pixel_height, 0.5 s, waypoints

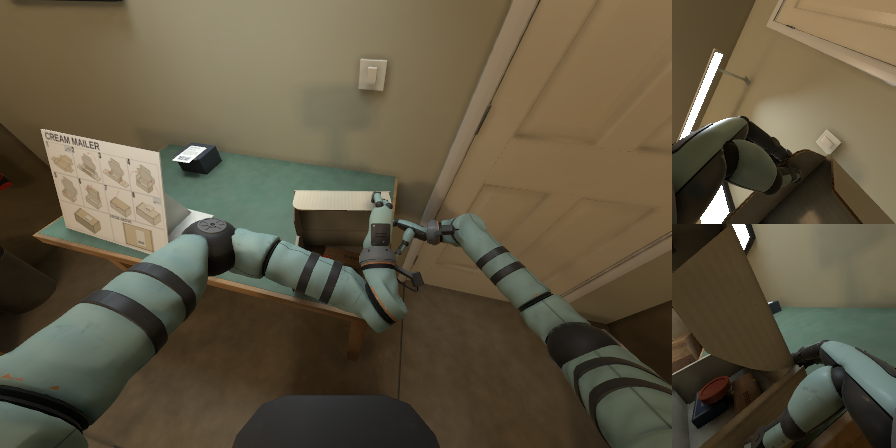R 129 489 370, -80 43 -42, -46 0 89, 81, tips 13 -11 103, 18 89 104, 3 90 105. L 88 324 349, 1 31 95, 0 95 -31, 0, tips 13 -34 104, 18 -44 106, 5 -45 105. Base. Head 0 40. Camera 555, 0 74 67, 100 0 0

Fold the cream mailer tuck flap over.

R382242067500500500491t500500500i500485503m500500500 L376204225500500500500t504472485i497524487m499512493 B500500500
